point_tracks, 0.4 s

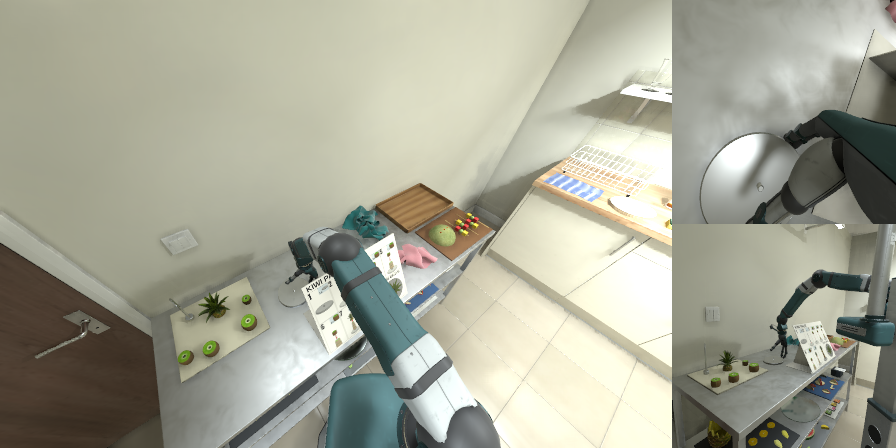R -156 259 976, -54 75 39, 77 25 59, 96, tips 15 -12 123, 21 105 124, 4 106 125. Base. Camera 919, 0 -71 -70
0: (313.0, 263.9, 0.929)
1: (287.3, 281.1, 0.942)
2: (310.3, 283.6, 1.010)
3: (0.015, -0.012, 0.123)
4: (0.021, 0.105, 0.124)
5: (0.004, 0.106, 0.125)
base: (0.000, 0.000, 0.000)

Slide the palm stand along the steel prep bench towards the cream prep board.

0: (301.9, 267.2, 0.918)
1: (276.8, 284.7, 0.933)
2: (299.2, 286.7, 0.997)
4: (0.020, 0.105, 0.124)
5: (0.004, 0.101, 0.126)
base: (0.000, 0.000, -0.001)
